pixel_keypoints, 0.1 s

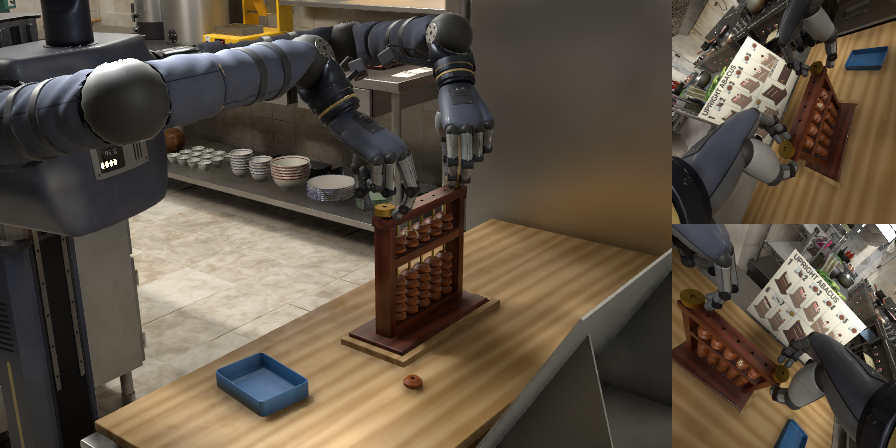R 66 -26 1196, 4 94 34, 85 15 -51, 36, tips 15 21 124, 24 72 125, 6 72 126, -10 40 66, -22 39 60. L 180 -76 1321, 3 94 34, -11 -34 93, 35, tips 15 -21 124, 23 -70 125, 6 -72 125, -10 -40 66, -22 -40 59. Base. Camera 614, -3 -94 -34

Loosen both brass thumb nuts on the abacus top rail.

R547346500539466501555478499t500510500i500491500m500489499r500500499l500500500 L618312499618422493614433506t500491500i500510500m500510500r500500499l500500500 B500500500
